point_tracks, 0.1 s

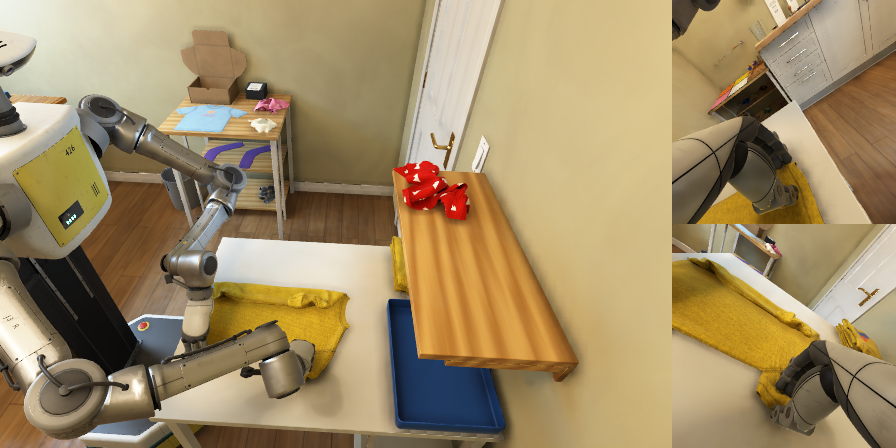R -102 383 927, -3 75 66, 24 -63 74, 21, tips 16 32 134, 24 69 135, 7 69 134, -11 65 131. L -372 332 972, -4 76 65, -6 -65 76, 31, tips 15 -27 134, 25 -74 136, 7 -74 135, -11 -75 131. Base. Camera 1697, 4 -75 -65
0: (293.6, 346.0, 0.849)
1: (293.2, 377.8, 0.912)
2: (298.2, 363.2, 0.942)
3: (0.016, 0.032, 0.134)
4: (0.024, 0.069, 0.135)
5: (0.007, 0.069, 0.134)
6: (-0.011, 0.065, 0.131)
10: (188.5, 318.9, 0.894)
11: (200.9, 336.2, 0.991)
12: (196.5, 353.3, 0.953)
13: (0.015, -0.027, 0.134)
14: (0.025, -0.074, 0.136)
15: (0.007, -0.074, 0.135)
16: (-0.011, -0.075, 0.131)
base: (0.000, 0.000, 0.000)

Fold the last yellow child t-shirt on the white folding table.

0: (293.7, 347.2, 0.850)
1: (293.3, 378.2, 0.915)
2: (297.9, 365.0, 0.942)
3: (0.016, 0.038, 0.133)
4: (0.024, 0.067, 0.135)
5: (0.007, 0.069, 0.135)
10: (189.0, 319.3, 0.896)
11: (201.0, 337.1, 0.992)
12: (196.9, 353.2, 0.956)
13: (0.015, -0.029, 0.134)
14: (0.025, -0.070, 0.136)
15: (0.007, -0.072, 0.135)
16: (-0.011, -0.072, 0.131)
